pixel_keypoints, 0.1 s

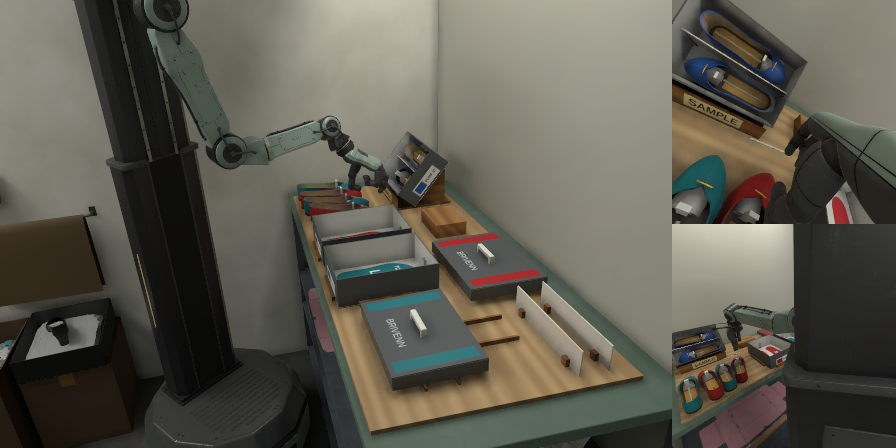R 112 -112 1805, 7 91 41, 100 -4 -8, 32, tips 22 22 131, 20 95 142, 8 52 89, -13 49 79. Base. Camera 767, -7 -91 -41

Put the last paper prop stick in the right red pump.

R536401500532451499543450500t500509498i502492488m500499500r500500499 B500500500
